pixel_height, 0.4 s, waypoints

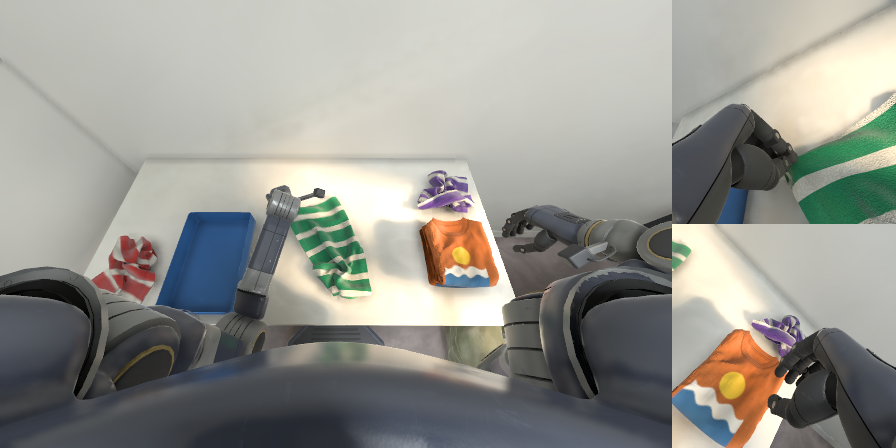R 404 467 207, 0 100 0, -17 0 99, 21, tips 15 29 124, 21 65 125, 4 65 125, -13 65 122, -28 67 109. L -161 656 410, -2 100 5, 38 5 -92, 0, tips 13 -49 121, 22 -50 126, 1 -50 126, -13 -47 122, -27 -49 109. Base. Head 0 62. Camera 730, 0 88 47, 100 0 0

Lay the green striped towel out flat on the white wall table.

R503232268499502507530t500485500i500515500m500515500r500515500l500515500 L288199115507507503500t506472484i497522489m504513493l500500500 B500500500
